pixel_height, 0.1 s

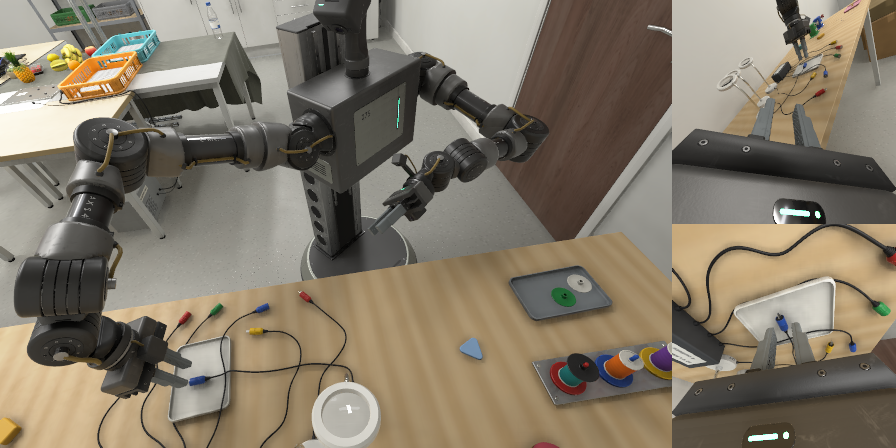R -340 578 190, 34 94 0, -12 4 99, 23. L 44 498 444, -71 11 -69, -41 74 53, 26. Camera 630, -7 73 68, 100 9 0

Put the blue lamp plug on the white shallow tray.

R180350090500500500500 L378227131500500500500
